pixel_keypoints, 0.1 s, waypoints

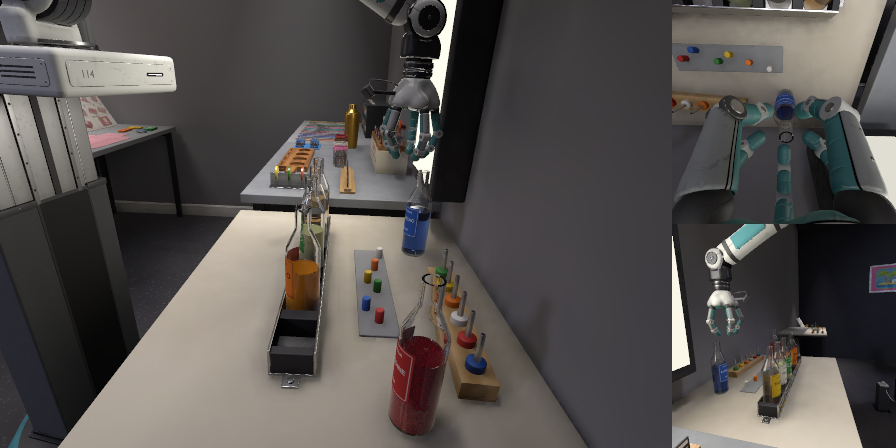R 157 -160 780, -5 92 39, 81 -19 56, 50, tips 0 -33 147, 31 -10 146, 19 27 146, -19 26 146, -31 -10 147. Base. Camera 401, 4 -92 -39

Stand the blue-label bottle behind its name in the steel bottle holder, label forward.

R594314509575401508599396510t500499500i501500500m500500500r500500500l501500500
